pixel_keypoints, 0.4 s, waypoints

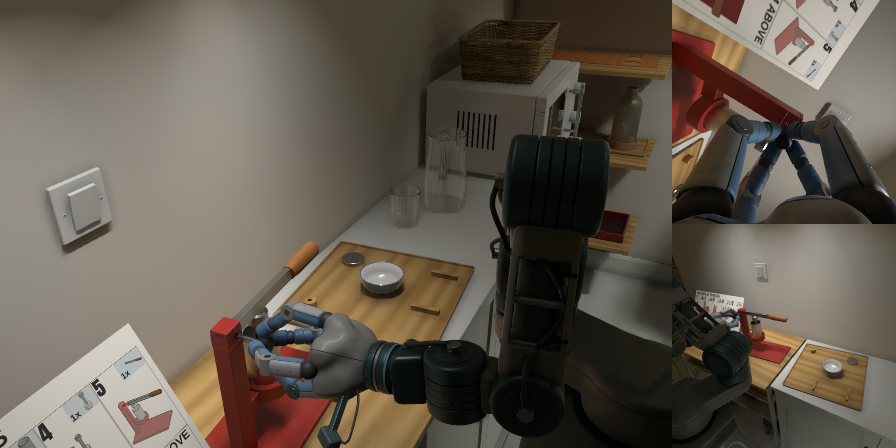R -89 159 793, -85 -5 52, -5 -98 -18, 16, tips 0 -19 157, 19 0 157, 0 16 157, -17 0 156. Camera 740, -4 -89 -46

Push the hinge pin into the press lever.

R504698504428686502428663505t500511495i483500491m501479488r512500494
